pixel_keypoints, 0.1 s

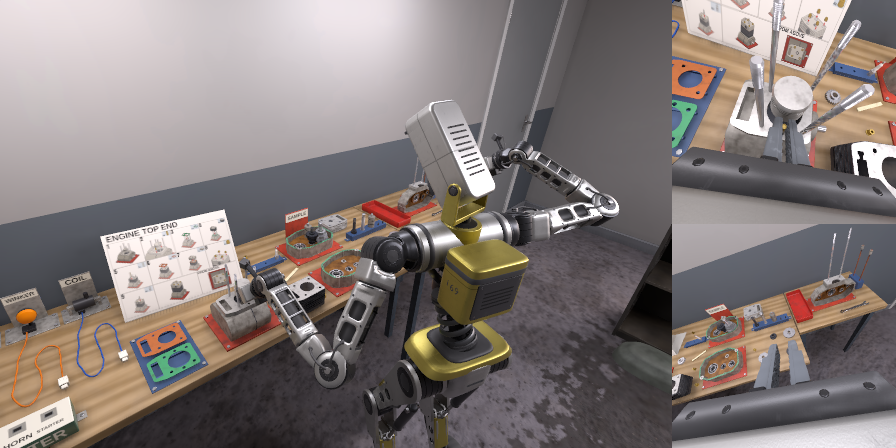R 512 -201 1364, -48 17 86, 83 -23 51, 14. L -284 229 1152, -49 34 80, 76 -28 58, 7. Base. Camera 893, 4 -88 -47

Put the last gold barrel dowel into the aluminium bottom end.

L425596503415605500410608505 B500500500
